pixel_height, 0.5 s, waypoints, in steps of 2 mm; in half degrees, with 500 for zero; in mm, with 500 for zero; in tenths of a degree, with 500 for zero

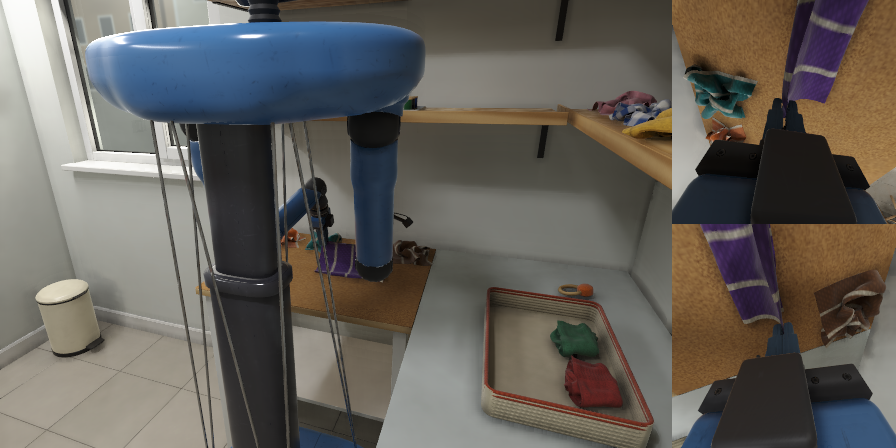R 160 572 1300, 9 96 25, 32 -27 91, 3. L -56 572 1376, 9 96 25, -33 27 -91, 9. Base. Camera 1460, -1 35 94, 100 2 0

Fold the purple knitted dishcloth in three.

R385249436494500502503 L325242435494500502497 B500500500
